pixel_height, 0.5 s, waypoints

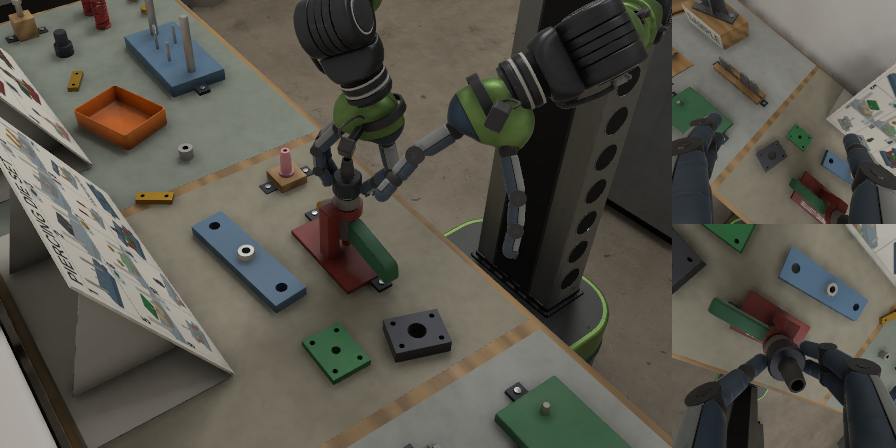R 15 684 812, -21 97 8, -93 -23 31, 35, tips 0 -26 145, 12 26 147, -12 27 146. L 119 571 616, -38 77 -52, -91 -19 38, 126, tips 0 75 145, 12 -74 147, -12 -74 147. Base. Camera 823, 0 69 73, 100 0 0

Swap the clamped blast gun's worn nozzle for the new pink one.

R348178138499485500481t500530486i500476491m500476491 L447215252500500500500 B500500500
